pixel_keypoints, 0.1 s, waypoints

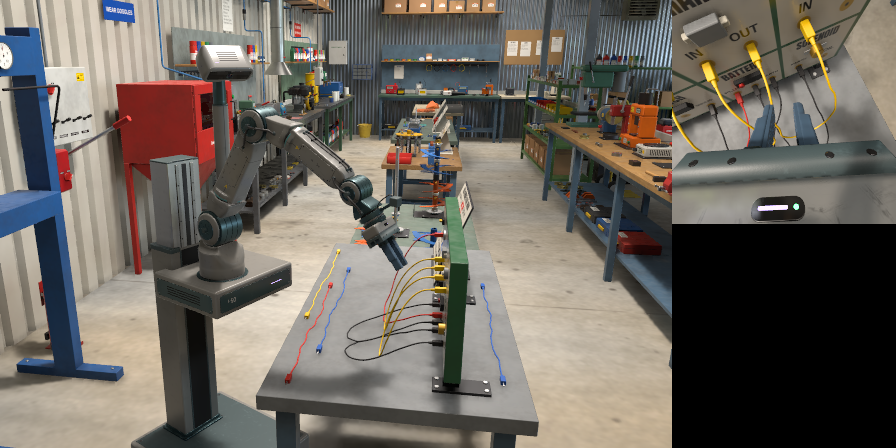R 167 103 1509, 51 86 -4, -48 24 -84, 22. Base. Camera 773, 0 -96 -28

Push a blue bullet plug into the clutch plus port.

R521510523545569509533574515 B500500500
